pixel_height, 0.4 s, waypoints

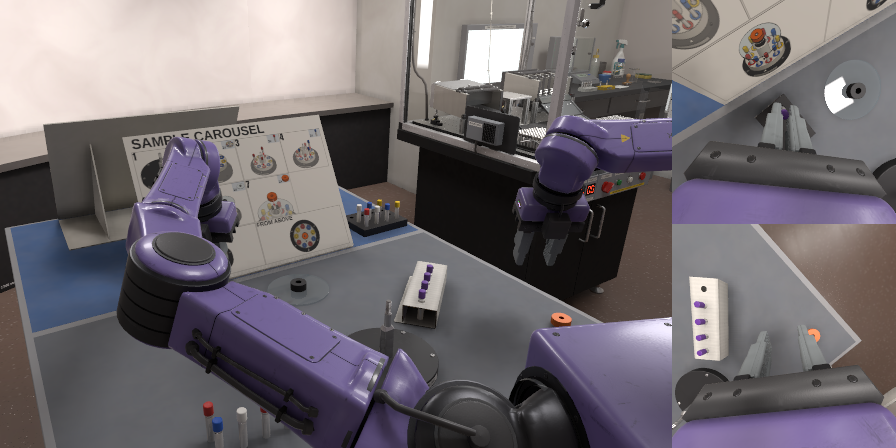R 329 388 803, 1 94 34, 100 0 -3, 39. L -204 432 854, 5 94 34, 99 0 -14, 11. Base. Camera 511, 0 39 92, 100 -1 0

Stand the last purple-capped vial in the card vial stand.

R534253123 L246233129500500500497 B500500500
